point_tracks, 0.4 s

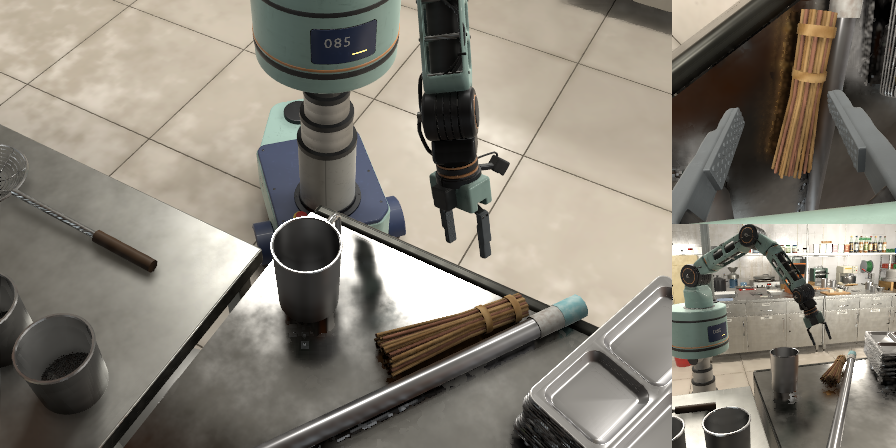R 214 33 1217, 20 84 50, 60 30 -74, 66. Camera 1889, 0 -64 -77
0: (458.2, 178.9, 1.157)
1: (447.9, 235.2, 1.249)
2: (486.6, 252.1, 1.185)

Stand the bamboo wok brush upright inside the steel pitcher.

0: (481.6, 214.1, 1.175)
1: (475.0, 270.5, 1.261)
2: (502.8, 291.3, 1.185)
